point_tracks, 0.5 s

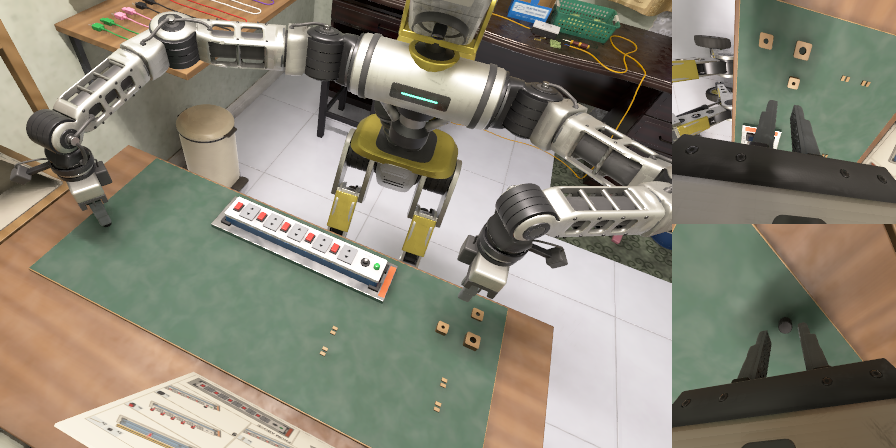R -489 -25 820, -10 62 78, -58 -67 46, 35. L 230 113 691, -11 62 78, -41 68 -60, 18. Base. Camera 728, 11 -62 -78
0: (76.2, 169.3, 0.727)
1: (103.9, 220.0, 0.808)
2: (95.7, 202.6, 0.833)
10: (496.1, 248.5, 0.598)
11: (464.2, 296.0, 0.680)
12: (468.8, 279.0, 0.703)
base: (0.000, 0.000, 0.000)

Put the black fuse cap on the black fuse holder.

10: (512.1, 263.2, 0.599)
11: (478.7, 308.9, 0.681)
12: (482.8, 291.4, 0.704)
